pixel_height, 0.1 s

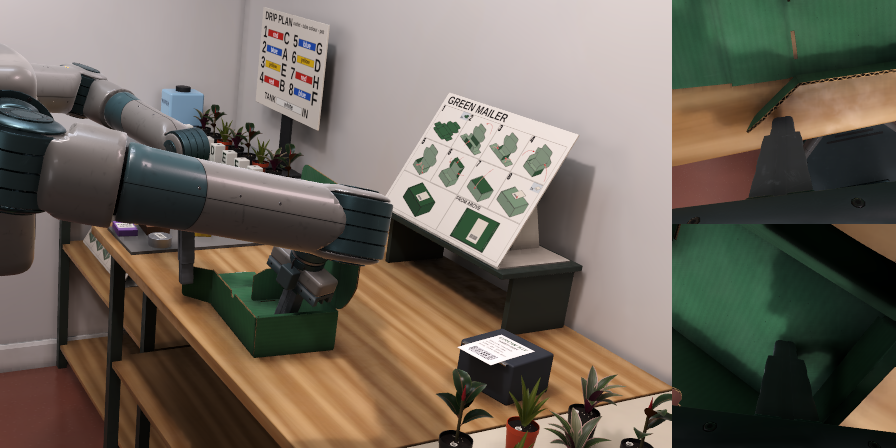R -30 706 1577, -23 95 21, 70 31 -64, 0. L -221 665 1708, 5 100 3, 43 0 -90, 0. Base. Camera 721, 3 29 96, 99 -11 0

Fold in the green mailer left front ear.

R276341000499500500501 L190288022500500500501 B500500500
